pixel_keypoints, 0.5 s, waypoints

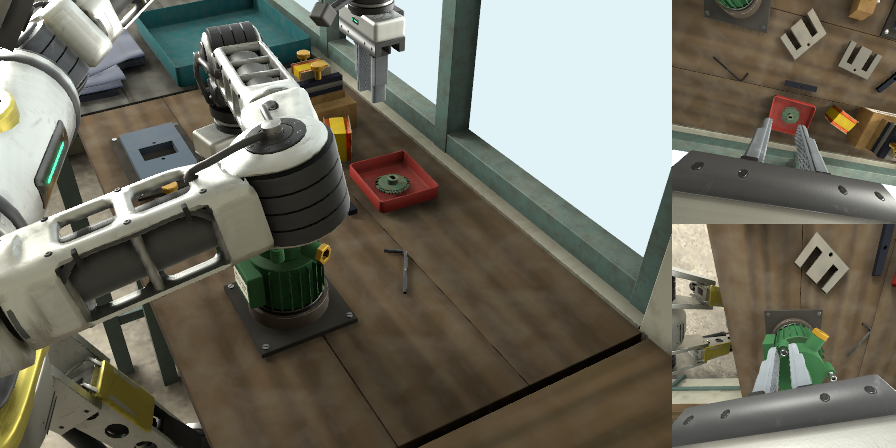R -109 -25 901, 3 80 60, 78 -40 49, 15. L 52 -201 1026, 3 80 60, -43 -53 73, 34. Base. Camera 679, -3 -80 -60

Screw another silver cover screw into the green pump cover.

R405348500418481494414459505 L534177500
